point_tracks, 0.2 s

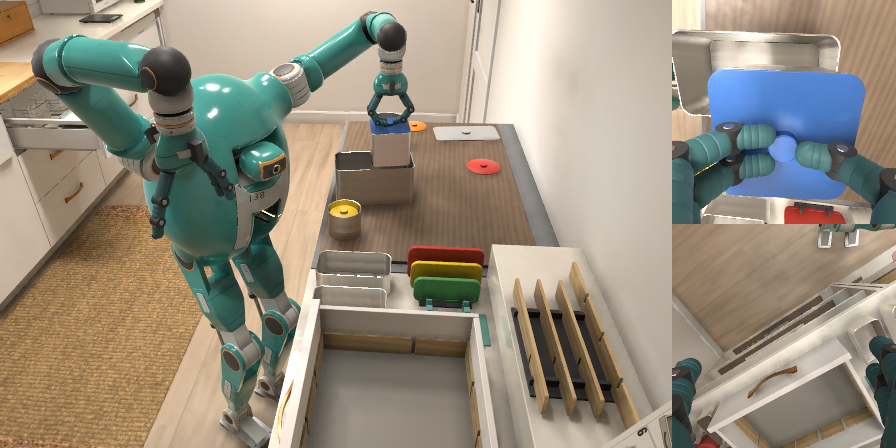R -240 -25 940, 3 83 55, 59 -46 66, 126, tips 0 -75 146, 12 74 147, -12 74 147. L 147 -271 1527, 3 84 54, 100 -2 -2, 13, tips 0 16 129, 12 -14 131, -12 -13 131. Base. Camera 1731, -3 -83 -55
0: (179.0, 142.9, 0.874)
1: (157.3, 228.3, 0.892)
2: (223.4, 189.8, 0.989)
3: (0.000, -0.075, 0.146)
4: (0.012, 0.074, 0.147)
5: (-0.012, 0.074, 0.147)
10: (389.8, 80.6, 1.462)
11: (394.7, 123.4, 1.527)
12: (382.7, 123.7, 1.527)
13: (0.000, 0.016, 0.129)
14: (0.012, -0.014, 0.131)
15: (-0.012, -0.013, 0.131)
base: (0.000, 0.000, 0.000)

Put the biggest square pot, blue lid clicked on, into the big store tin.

0: (178.9, 143.5, 0.874)
1: (157.1, 229.0, 0.891)
2: (223.3, 190.4, 0.988)
10: (389.3, 77.9, 1.482)
11: (391.9, 120.2, 1.547)
12: (384.7, 120.5, 1.548)
13: (0.000, 0.002, 0.120)
14: (0.012, 0.001, 0.122)
15: (-0.012, 0.000, 0.123)
